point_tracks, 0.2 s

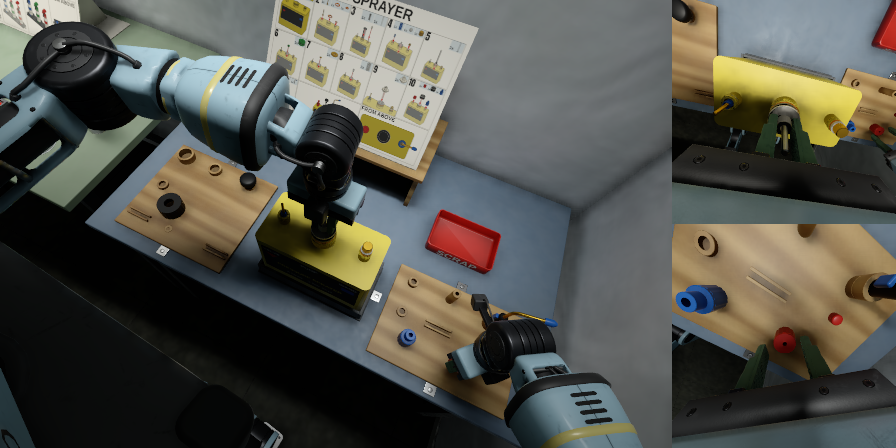R 253 274 691, -7 47 88, 94 -26 21, 45. L -21 -2 614, -6 47 88, 90 40 -15, 19. Base. Camera 769, 6 -47 -88
0: (490.2, 351.8, 0.586)
1: (448.1, 366.5, 0.684)
2: (476.4, 355.1, 0.698)
10: (326.0, 183.0, 0.509)
11: (333.0, 226.5, 0.611)
12: (313.4, 217.6, 0.617)
base: (0.000, 0.000, 0.000)

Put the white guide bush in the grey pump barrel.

0: (488.7, 352.2, 0.591)
1: (447.1, 366.7, 0.689)
2: (475.2, 355.4, 0.703)
10: (325.9, 184.9, 0.513)
11: (331.7, 227.3, 0.616)
12: (314.5, 219.5, 0.621)
